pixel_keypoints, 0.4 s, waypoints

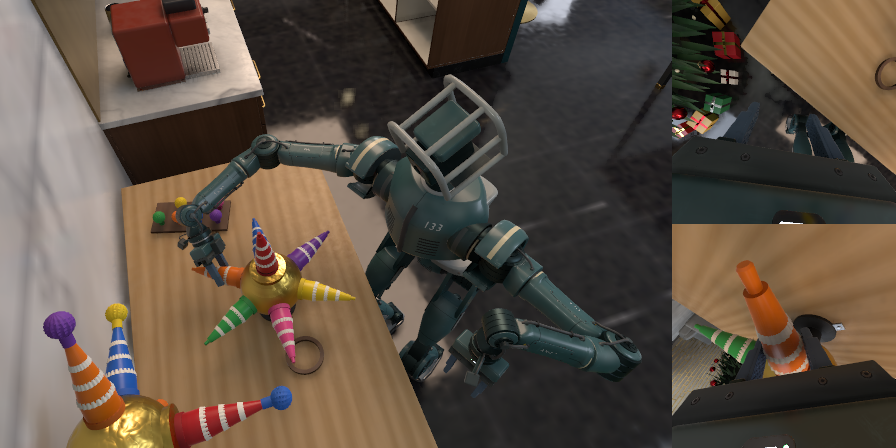R -330 157 1380, 40 87 30, 19 -40 90, 47. L 285 350 1057, -17 71 69, -69 -58 42, 66. Base. Camera 1334, -1 -59 -81

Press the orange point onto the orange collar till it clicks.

R368526501381589494393567507 L645689500 B500500500
